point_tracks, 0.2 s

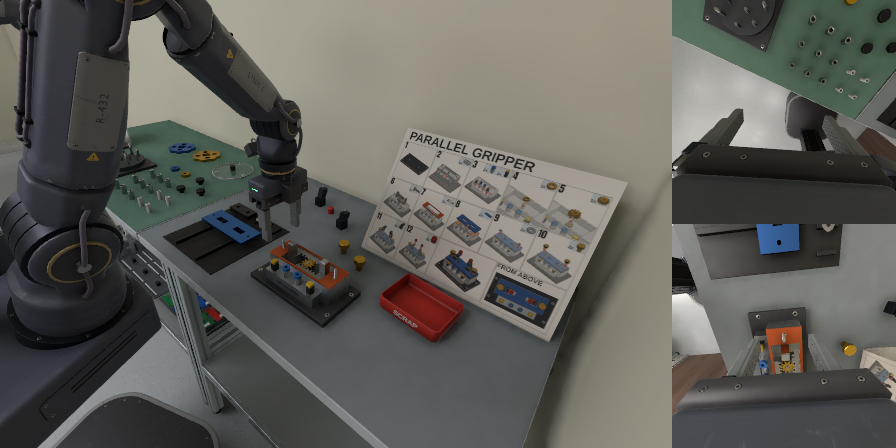R -113 7 711, -4 84 54, 65 -38 65, 66. L -698 -279 893, -4 85 53, 94 21 -28, 110. Base. Camera 494, 4 -85 -53
0: (277.6, 172.9, 0.647)
1: (264.1, 234.7, 0.683)
2: (295.5, 218.6, 0.739)
10: (47.9, 65.4, 0.829)
11: (85.0, 118.9, 0.875)
12: (49.1, 112.6, 0.911)
base: (0.000, 0.000, 0.000)

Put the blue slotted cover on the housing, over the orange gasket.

0: (258.7, 170.5, 0.688)
1: (246.1, 229.2, 0.723)
2: (278.1, 213.9, 0.781)
10: (48.1, 65.5, 0.830)
11: (85.2, 119.0, 0.875)
12: (49.3, 112.6, 0.912)
